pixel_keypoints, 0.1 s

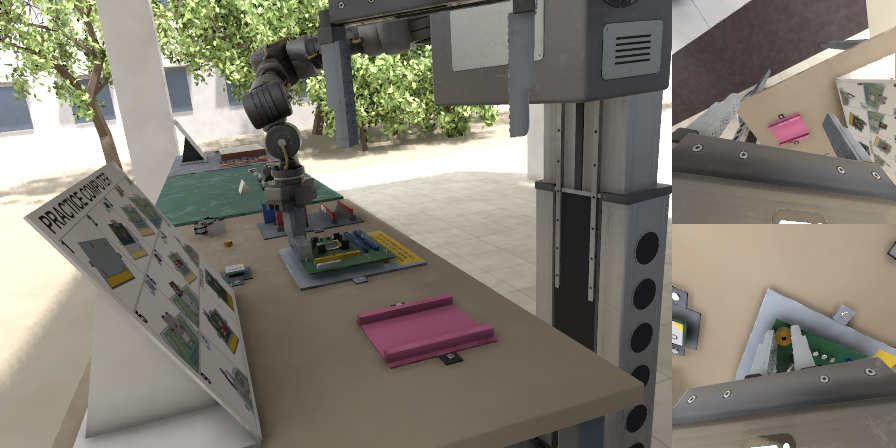R -84 28 1053, 11 96 27, 59 -28 76, 20. L 64 -70 340, 11 96 26, -91 -1 41, 110. Base. Camera 334, -11 -96 -26

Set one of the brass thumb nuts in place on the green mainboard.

R453436500455519511464516489 L578104500 B500500500
